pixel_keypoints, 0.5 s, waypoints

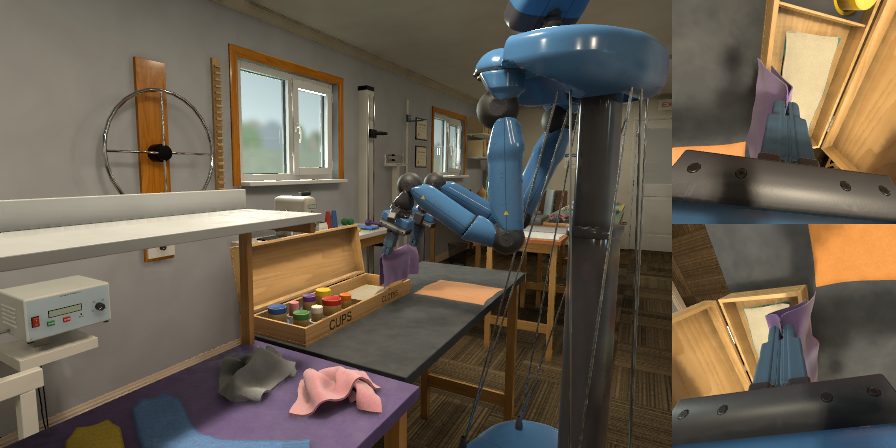R 278 65 1599, -27 92 30, 78 39 -49, 2. L 165 84 1435, -27 91 31, -78 -39 49, 2. Base. Camera 441, -1 -99 -12

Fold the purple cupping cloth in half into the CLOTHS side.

R568479498556525497559526500 L541486498527536496531539499 B500500500
